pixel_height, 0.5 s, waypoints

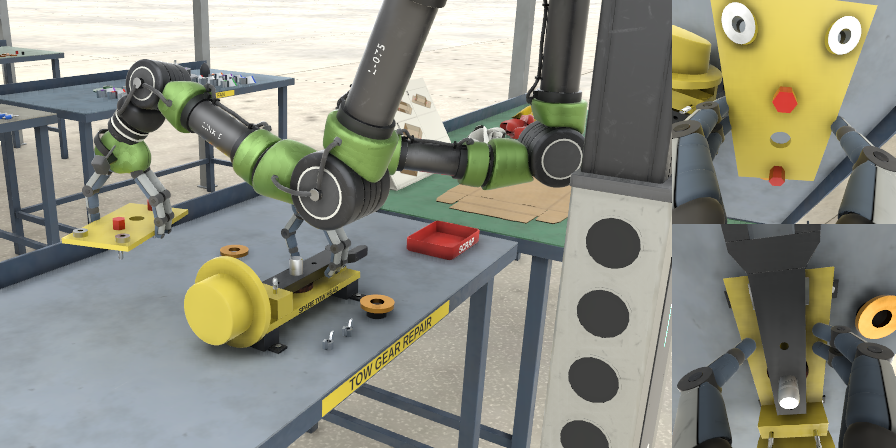R -30 496 1245, 0 100 0, 83 0 -55, 62, tips 0 -40 145, 12 39 146, -12 39 147. L -330 387 1135, 0 100 0, -97 0 26, 104, tips 0 59 145, 12 -62 147, -12 -62 147. Base. Camera 565, 1 32 95, 100 -2 0

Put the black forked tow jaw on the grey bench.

R314263067500500500490t500505500i500496500m500496500 L126218182500500500486t500443489i500548496m500548496 B500500500
